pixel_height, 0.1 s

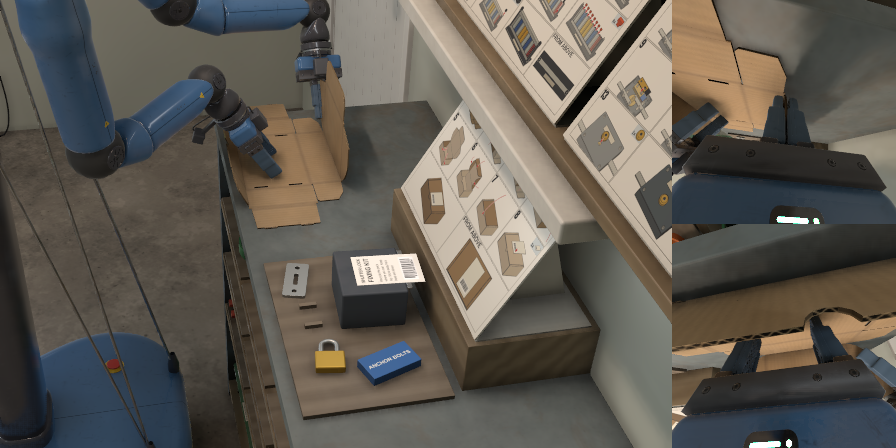R -99 1104 1745, 54 83 11, -20 0 98, 66. L 5 1085 1915, 12 82 -56, 98 1 22, 7. Base. Camera 1124, 2 59 81, 100 -3 0

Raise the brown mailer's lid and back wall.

R270164010499499502500 L317103061500499499494 B500500500
